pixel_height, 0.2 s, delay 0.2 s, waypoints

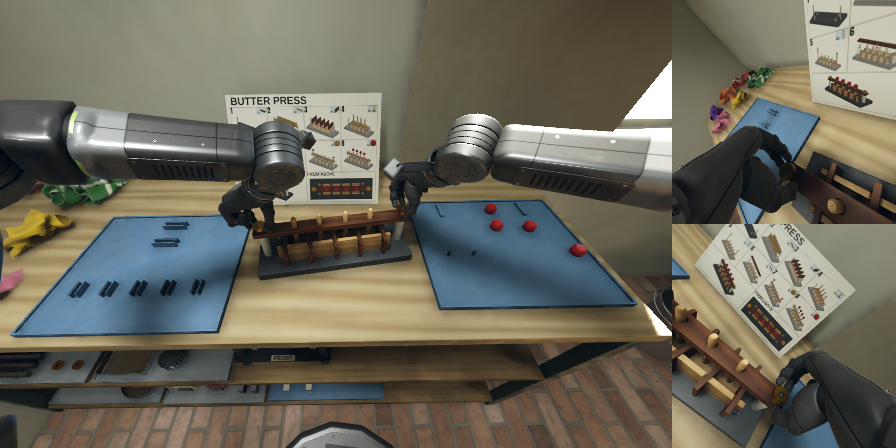R 144 375 414, 1 100 0, -24 1 97, 28, tips 15 25 125, 24 68 125, 6 68 125, -10 40 65, -22 40 57. L -168 375 367, 1 100 1, 90 0 -44, 28, tips 15 -25 124, 24 -69 126, 6 -68 125, -10 -40 62, -21 -39 57. Base. Head 6 37. Camera 498, -1 72 70, 100 2 0

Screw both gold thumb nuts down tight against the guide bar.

R403207121500426501478t500507500i500495500m500495500r500500501l500499502 L258224122499425501489t500496500i500507499m500505500r500500504l500500503 B500500500 E499501
